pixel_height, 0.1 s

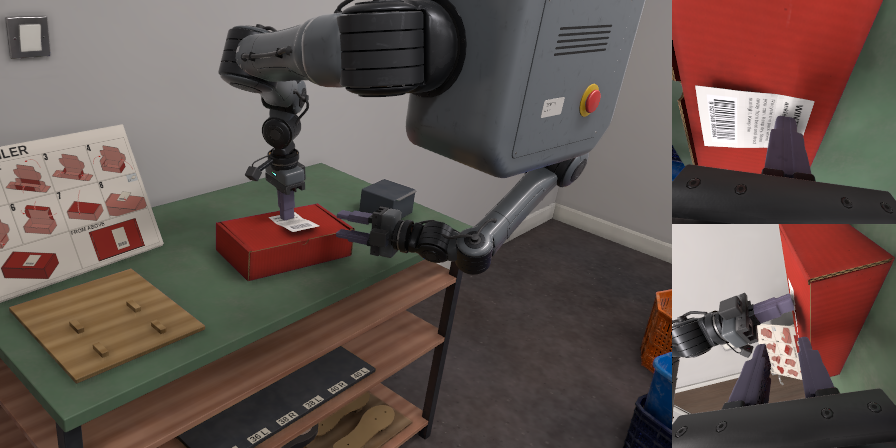R 72 600 1285, -91 8 41, 6 100 -8, 33. L -56 623 1368, 11 99 7, -57 0 82, 0. Base. Camera 707, 4 42 91, 100 -9 0

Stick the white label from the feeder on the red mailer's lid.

R362217128500500500517 L286215079500500500501 B500500500
